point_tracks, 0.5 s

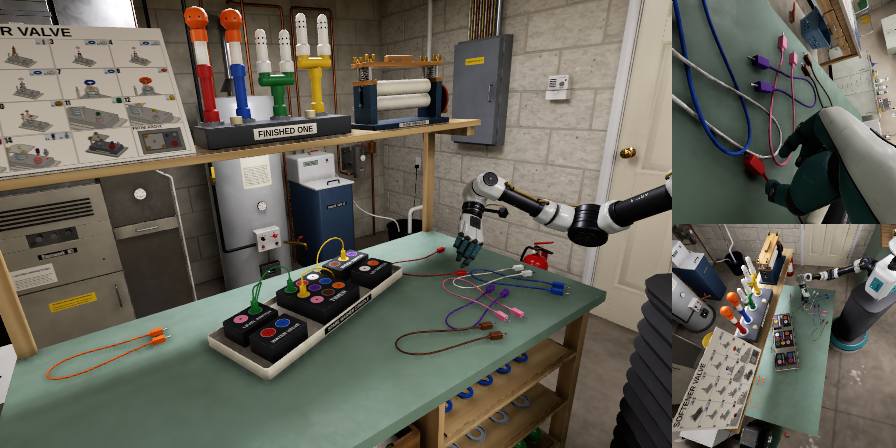R 380 111 1147, -37 88 31, -2 33 -95, 16, tips 15 25 124, 15 69 125, 6 43 74, -10 40 66, -21 39 60. Base. Camera 547, -6 -94 -32
0: (479.8, 224.9, 1.110)
1: (458.9, 257.2, 1.164)
2: (462.4, 262.2, 1.130)
3: (0.015, 0.025, 0.124)
4: (0.015, 0.069, 0.125)
5: (0.006, 0.043, 0.074)
6: (-0.010, 0.040, 0.066)
7: (-0.021, 0.039, 0.060)
base: (0.000, 0.000, 0.000)

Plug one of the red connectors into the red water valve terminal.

0: (479.6, 235.4, 1.119)
1: (458.9, 266.9, 1.174)
2: (462.1, 272.1, 1.140)
5: (0.006, 0.043, 0.075)
